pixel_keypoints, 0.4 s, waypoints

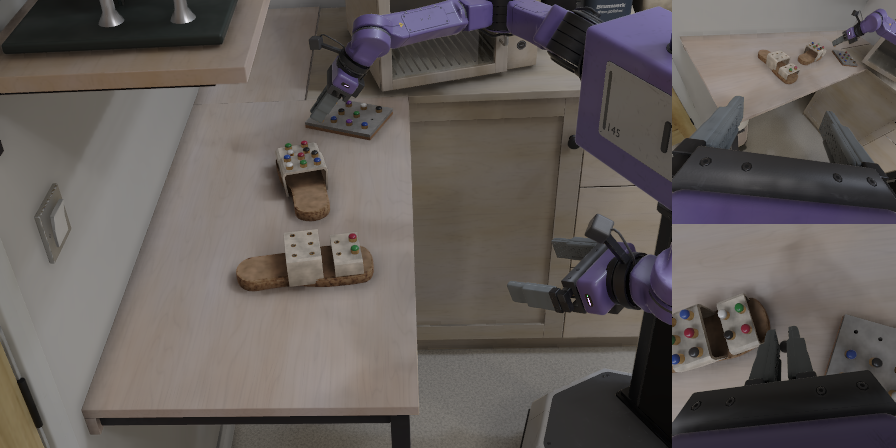R -38 -239 1888, -53 68 50, -1 -60 80, 14. L 275 61 1177, -61 -5 79, 68 -54 49, 94. Camera 1024, -7 -80 -59

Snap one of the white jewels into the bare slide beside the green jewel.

R518308426487384425485376420 L779580500726532500678603500
